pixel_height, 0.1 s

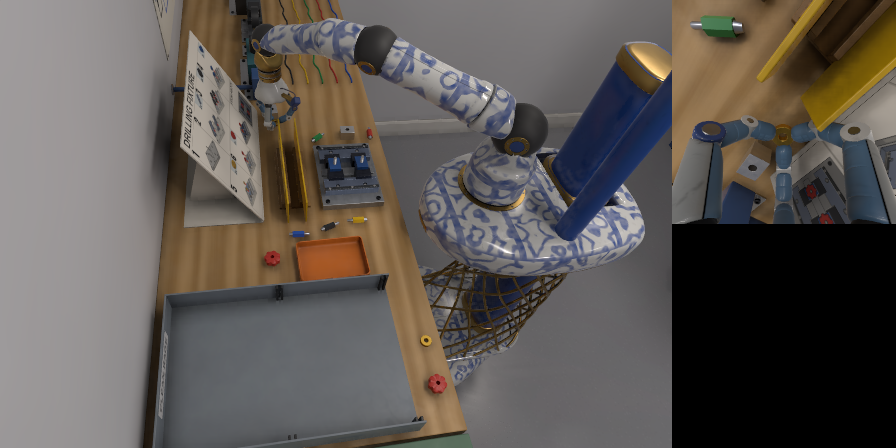R -109 882 1026, 6 100 -5, -94 4 -33, 18, tips 0 -19 132, 14 9 132, -13 7 132. Base. Camera 910, 6 79 61, 100 -7 0

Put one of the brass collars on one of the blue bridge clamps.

R274111070500500500485t500509495i488491492m512494491
